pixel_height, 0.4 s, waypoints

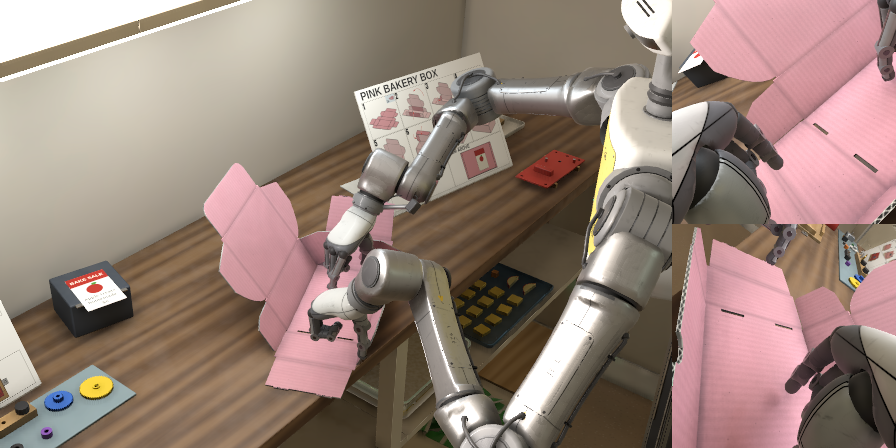R 46 1031 1487, 1 100 0, -71 1 -70, 54, tips 11 3 134, 16 99 135, 7 47 81, -11 44 72. L 23 1000 1254, 6 99 10, 88 -1 -47, 53, tips 11 -4 134, 16 -98 136, 7 -47 80, -10 -44 71. Base. Camera 1063, 1 52 86, 100 -2 0

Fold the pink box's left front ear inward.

R348286018500501501501t500500500i500500500m500499499r500500500 L350351040499472501501t500500500i500500500m500500500r500500500 B500500500
